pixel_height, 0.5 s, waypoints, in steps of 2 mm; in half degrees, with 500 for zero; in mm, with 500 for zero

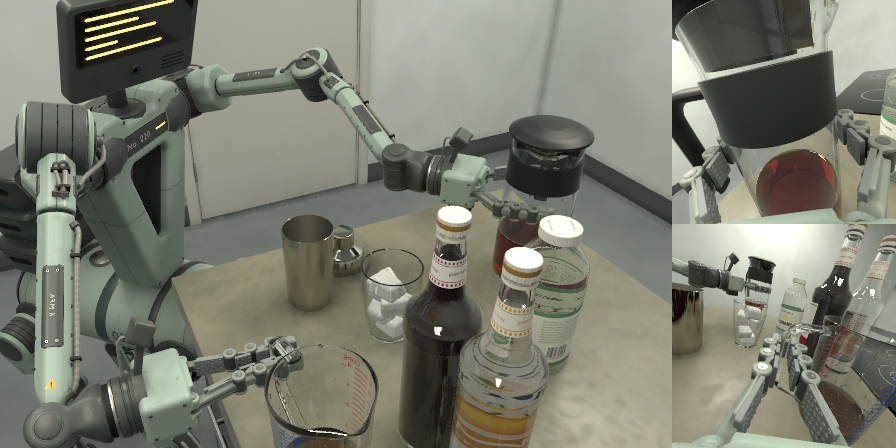R -63 511 514, 92 -1 40, 40 -2 -92, 10. L 319 472 797, 91 0 -40, -40 0 -91, 101. Camera 1529, 0 54 84, 100 1 0

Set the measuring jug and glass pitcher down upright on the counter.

R282354510500500500523 L552196529500500500515
